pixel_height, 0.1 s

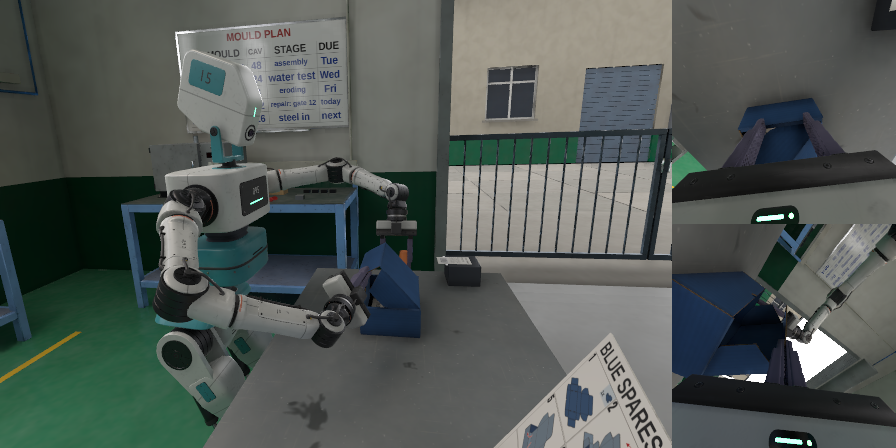R 66 372 972, 38 -13 92, -48 -87 8, 2. L 181 453 1183, -5 96 -29, 98 0 -19, 70. Base. Camera 544, -1 23 97, 100 4 0

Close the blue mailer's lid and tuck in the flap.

R367275163497500478498 L395274078502501500499 B500500500
